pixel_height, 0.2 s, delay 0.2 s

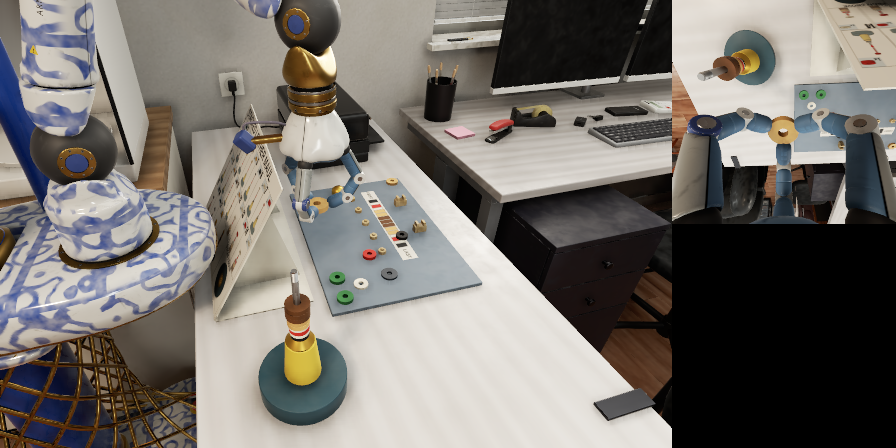R -29 334 517, 1 100 0, 29 -1 96, 28, tips 0 -23 132, 19 10 132, -18 10 132. Base. Camera 607, -1 57 82, 100 1 0

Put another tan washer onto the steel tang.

R296239281499509500485t500502499i496498498m503497498 B500500500
